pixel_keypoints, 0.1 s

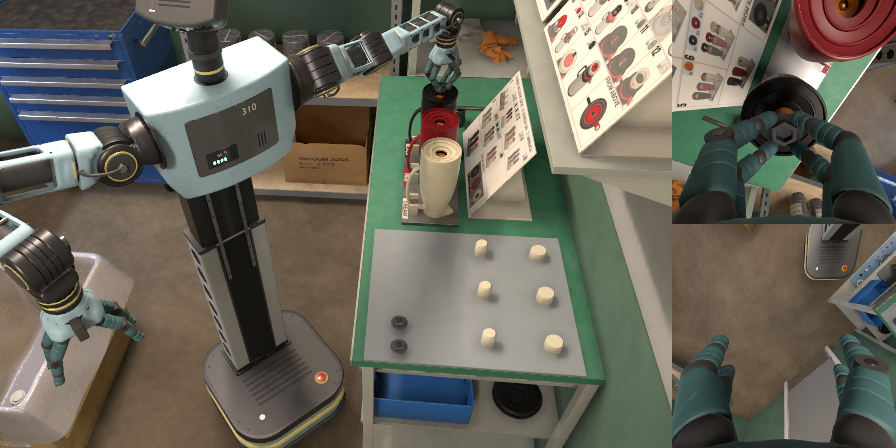R -390 201 927, 4 69 72, 81 -45 38, 112, tips 19 -66 131, 19 66 131, -19 66 131, -19 -66 131. L 328 -439 1787, 4 70 72, -94 26 -20, 13, tips 19 15 130, 19 -15 130, -19 -14 130, -19 15 130. Base. Camera 1284, -4 -69 -72

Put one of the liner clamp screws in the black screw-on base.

R232619500220716500298652500 L607237500601290501606289500t499495498i500509497m500509497r500490496 B500500500
